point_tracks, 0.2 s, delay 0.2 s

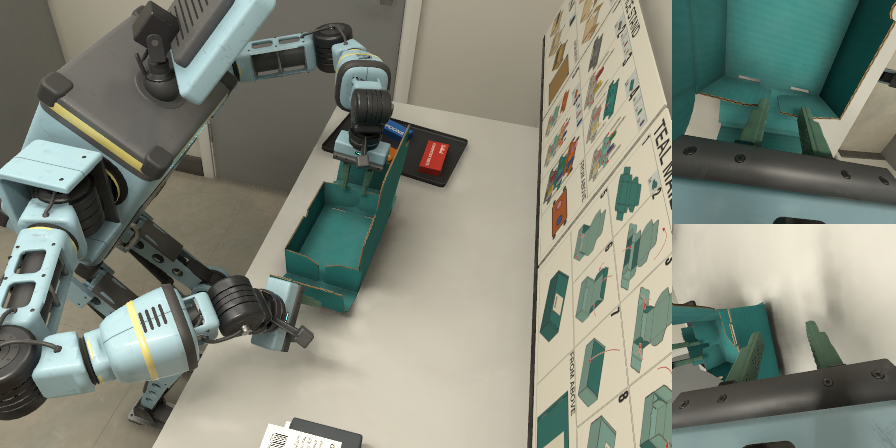R -49 172 1029, 48 24 84, -26 96 -13, 52. L 42 -86 1293, -13 71 69, -95 -30 13, 36. Base. Camera 893, 4 -73 -68
0: (268.9, 311.9, 0.927)
1: (313.0, 299.7, 1.033)
2: (302.5, 339.0, 1.024)
10: (362.5, 141.4, 1.210)
11: (342.0, 181.1, 1.297)
12: (365.5, 188.3, 1.290)
base: (0.000, 0.000, 0.000)

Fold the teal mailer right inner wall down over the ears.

0: (269.2, 312.0, 0.928)
1: (313.2, 299.8, 1.033)
2: (302.7, 339.1, 1.024)
10: (363.8, 144.4, 1.214)
11: (342.1, 182.9, 1.300)
12: (363.6, 190.3, 1.295)
